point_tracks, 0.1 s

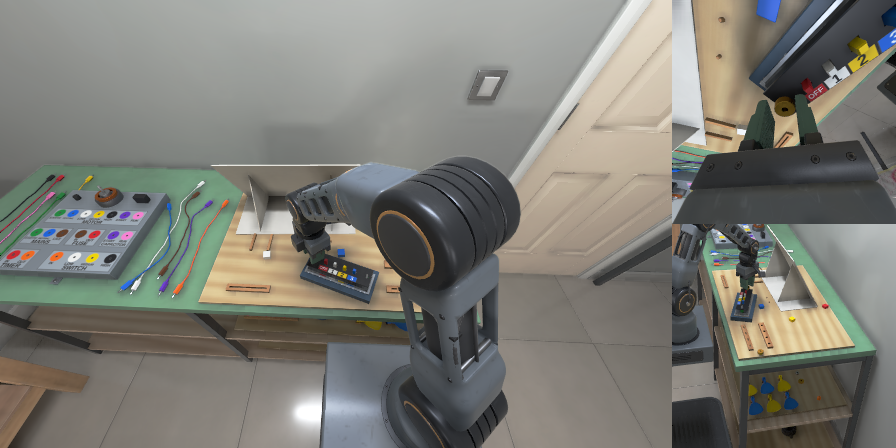R -60 77 672, 0 64 77, 55 64 -54, 29. Base. Head 2 50. Camera 661, 0 -64 -77
0: (308.9, 222.9, 0.580)
1: (308.1, 245.3, 0.685)
2: (317.3, 258.0, 0.659)
base: (0.000, 0.000, 0.000)
head: (0.038, 0.875)

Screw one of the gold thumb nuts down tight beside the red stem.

0: (309.5, 222.9, 0.579)
1: (305.0, 248.0, 0.679)
2: (320.6, 255.1, 0.664)
